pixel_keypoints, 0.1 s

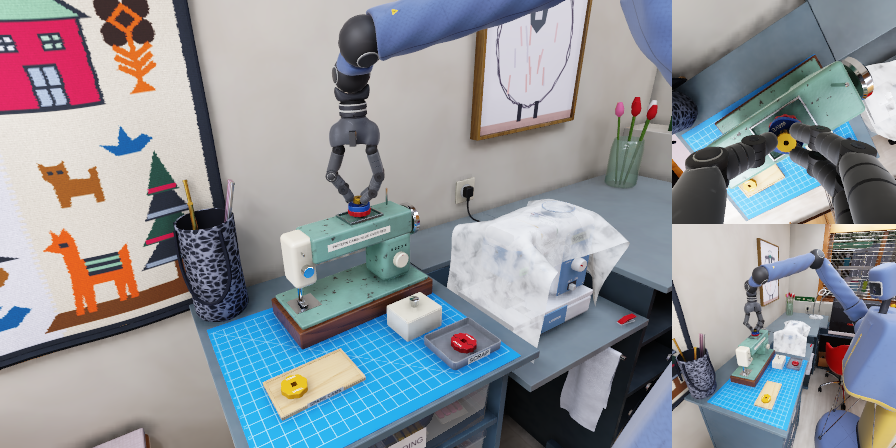R 49 -70 959, 7 92 40, 99 -2 -13, 13, tips 0 -19 176, 15 16 177, -15 18 178. Camera 1447, -7 -91 -40

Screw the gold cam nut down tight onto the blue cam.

R517378502517453505524454499t500511496i500492497m500489496
